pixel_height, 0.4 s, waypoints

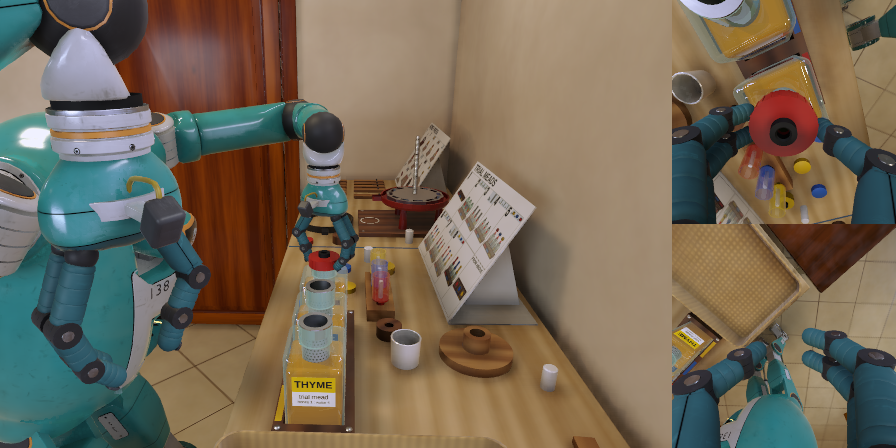R -148 207 303, 1 100 -1, -67 0 -74, 32, tips 0 -25 145, 12 24 146, -12 24 146. L -21 362 823, 0 100 -1, -88 1 47, 50, tips 0 35 145, 12 -33 146, -12 -32 146. Base. Camera 544, 0 34 94, 100 0 0

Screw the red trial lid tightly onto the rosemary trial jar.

R138346337500500500501t500501500i500500500m500500500 L323257181500501500518t500512500i500488500m500487500
